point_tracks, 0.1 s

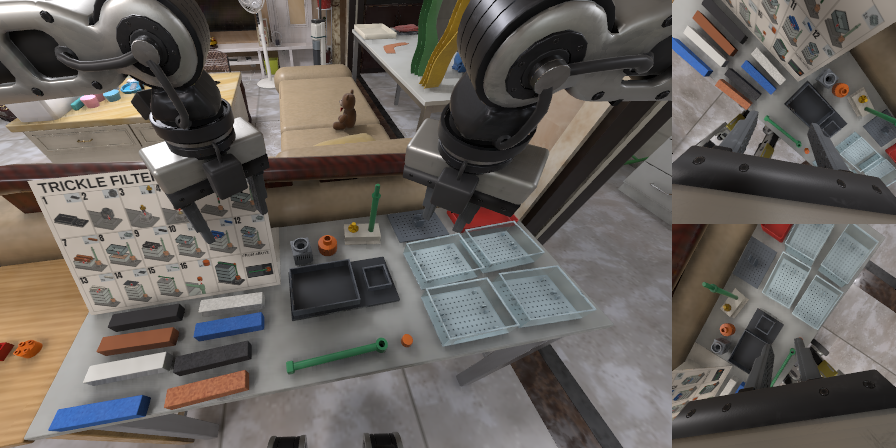R 144 -11 329, 16 48 86, 83 42 -38, 30. L -140 -8 345, -5 64 77, 74 -49 46, 70. Base. Camera 1313, 0 -68 -74
0: (473.5, 146.7, 0.225)
1: (425.9, 207.1, 0.338)
2: (463.3, 222.3, 0.319)
10: (202.6, 139.7, 0.253)
11: (262.3, 202.6, 0.366)
12: (201.9, 234.0, 0.325)
base: (0.000, 0.000, 0.000)

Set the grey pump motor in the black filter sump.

0: (458.2, 167.9, 0.231)
1: (423.3, 216.2, 0.346)
2: (457.7, 234.9, 0.324)
10: (220.0, 154.8, 0.291)
11: (265.3, 204.8, 0.407)
12: (217.4, 238.5, 0.360)
